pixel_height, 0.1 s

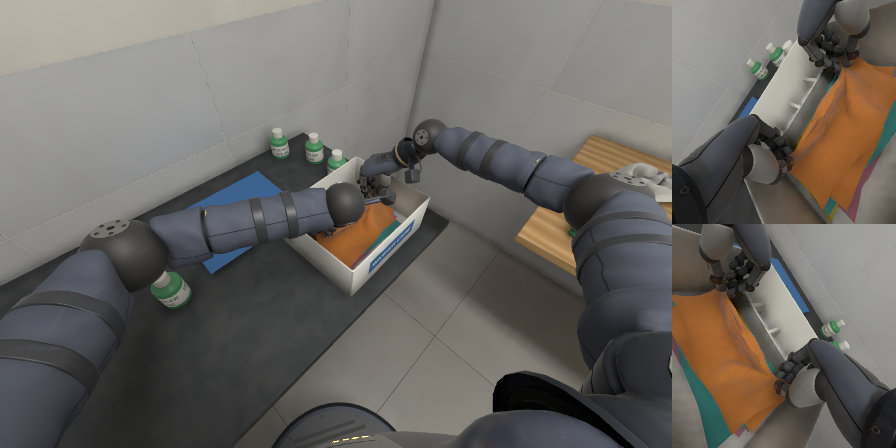R 101 524 549, 2 100 8, -96 0 29, 0, tips 16 41 123, 21 56 125, 4 57 125, -13 52 122, -27 55 109. L -26 524 416, -8 100 -3, 35 0 -94, 0, tips 16 -41 123, 21 -56 125, 5 -56 124, -12 -53 122, -27 -55 109. Base. Head -15 50. Camera 606, 0 77 64, 100 0 0

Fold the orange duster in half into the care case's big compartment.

R371191084500500500514t499488501i500509500m500509500r500510499l500511500 L323229085500500501515t499512501i500491501m499490501r499489500l500490500 B500500500
